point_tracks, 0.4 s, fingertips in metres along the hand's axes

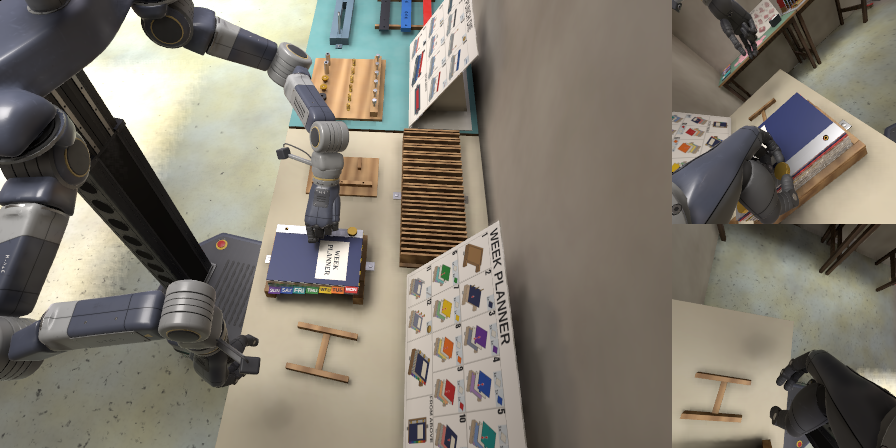R -161 235 775, 38 5 93, -46 88 14, 29, tips 14 25 124, 23 68 126, 7 69 125, -10 40 66, -22 39 59. L -41 17 1029, 5 54 84, 20 -83 52, 8, tips 19 -30 106, 18 -63 108, 7 -44 66, -10 -40 58, -21 -40 53. Base. Camera 956, -5 -55 -84
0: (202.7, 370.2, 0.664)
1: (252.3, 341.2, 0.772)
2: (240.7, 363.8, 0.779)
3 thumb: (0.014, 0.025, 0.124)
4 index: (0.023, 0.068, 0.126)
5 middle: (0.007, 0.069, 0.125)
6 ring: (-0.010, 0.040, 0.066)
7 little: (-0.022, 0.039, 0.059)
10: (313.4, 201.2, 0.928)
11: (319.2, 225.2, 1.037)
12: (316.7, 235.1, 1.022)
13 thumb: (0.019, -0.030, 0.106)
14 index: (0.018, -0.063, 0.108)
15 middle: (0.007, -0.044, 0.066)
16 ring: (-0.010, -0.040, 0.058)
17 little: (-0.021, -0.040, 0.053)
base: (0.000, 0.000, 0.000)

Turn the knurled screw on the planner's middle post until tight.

0: (203.1, 370.6, 0.664)
1: (252.5, 341.6, 0.772)
2: (241.0, 364.1, 0.778)
3 thumb: (0.015, 0.025, 0.124)
7 little: (-0.021, 0.039, 0.059)
10: (314.0, 202.0, 0.929)
11: (322.2, 229.2, 1.032)
12: (315.0, 232.9, 1.027)
13 thumb: (0.018, -0.040, 0.102)
14 index: (0.020, -0.052, 0.103)
15 middle: (0.007, -0.045, 0.063)
16 ring: (-0.010, -0.041, 0.056)
17 little: (-0.021, -0.041, 0.051)
